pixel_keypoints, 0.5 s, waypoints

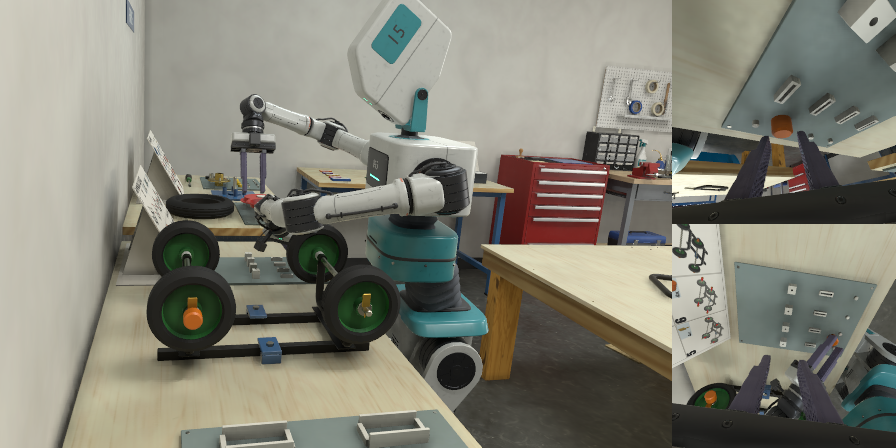R -243 -104 1736, 4 98 -19, 96 2 28, 41. L -89 110 1740, 35 59 73, -82 -18 54, 41. Base. Camera 533, 8 -97 -22

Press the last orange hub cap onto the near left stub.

R417388500 L453529502461559502477566502 B500500500
